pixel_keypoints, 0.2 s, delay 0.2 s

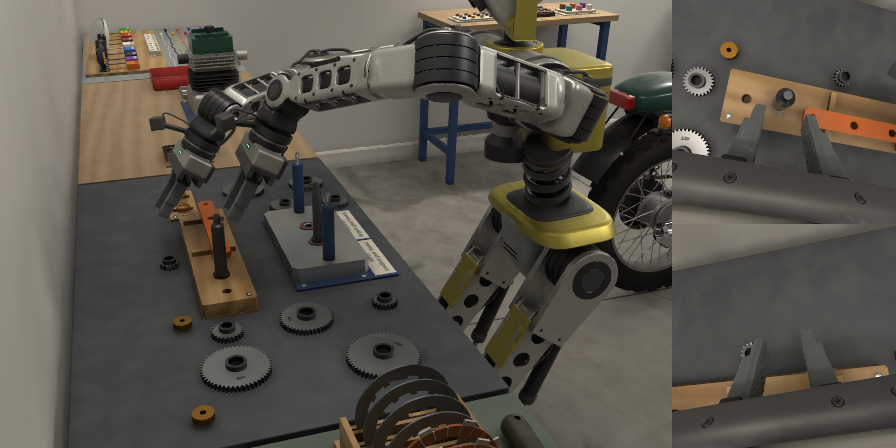R -321 -32 1392, -52 84 16, -35 -38 85, 33. L -171 -27 1244, -47 85 24, -28 -40 87, 37. Base. Camera 648, -1 -91 -42

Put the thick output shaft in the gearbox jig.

R360391500 L415419509
